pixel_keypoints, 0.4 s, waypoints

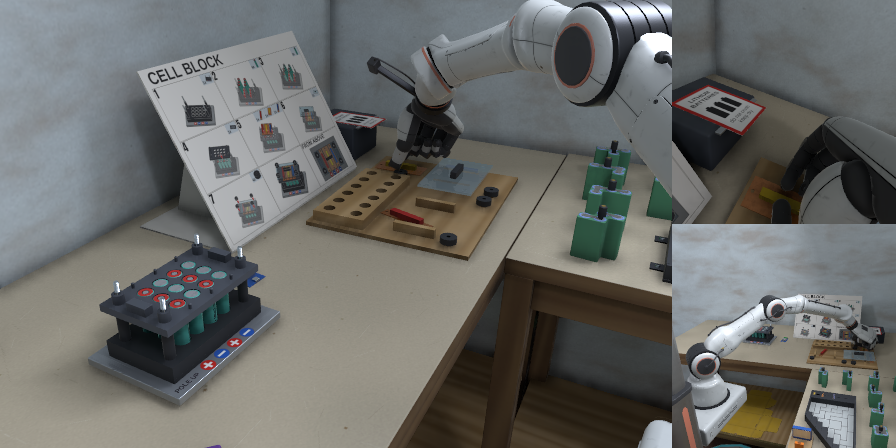R 131 -122 1282, -32 77 55, 44 -40 80, 3, tips 25 49 155, 26 84 156, 8 61 105, -14 57 94, -31 55 85. Base. Camera 469, 0 -90 -44

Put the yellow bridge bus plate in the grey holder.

R586334501562411502565408498t500505500i500495500m501500500r500500500l500500500 B499500500
